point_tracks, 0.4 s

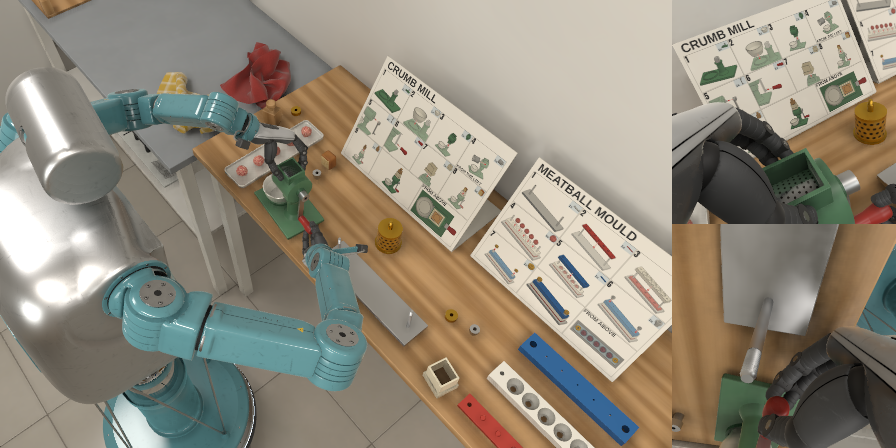R -60 16 1479, -18 -74 65, -23 67 70, 14, tips 16 32 124, 23 59 125, 6 62 125. L -107 -127 1426, 25 80 55, -82 47 -32, 40, tips 16 -19 124, 23 -74 125, 6 -74 125. Base. Camera 2150, 1 -56 -83
0: (318.6, 268.5, 1.402)
1: (311.8, 224.9, 1.467)
2: (308.9, 234.2, 1.491)
3: (0.016, 0.032, 0.124)
4: (0.023, 0.059, 0.125)
5: (0.006, 0.062, 0.125)
10: (274.1, 123.5, 1.360)
11: (278.6, 174.6, 1.417)
12: (300.2, 163.2, 1.436)
13: (0.016, -0.019, 0.124)
14: (0.023, -0.074, 0.125)
15: (0.006, -0.074, 0.125)
base: (0.000, 0.000, 0.000)

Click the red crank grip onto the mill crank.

0: (317.5, 266.7, 1.405)
1: (310.2, 225.1, 1.475)
2: (308.5, 230.6, 1.489)
3: (0.019, 0.059, 0.113)
4: (0.021, 0.044, 0.119)
5: (0.005, 0.050, 0.119)
10: (274.9, 126.3, 1.367)
11: (281.5, 175.6, 1.426)
12: (297.7, 167.1, 1.441)
13: (0.017, -0.049, 0.116)
14: (0.022, -0.058, 0.122)
15: (0.006, -0.059, 0.121)
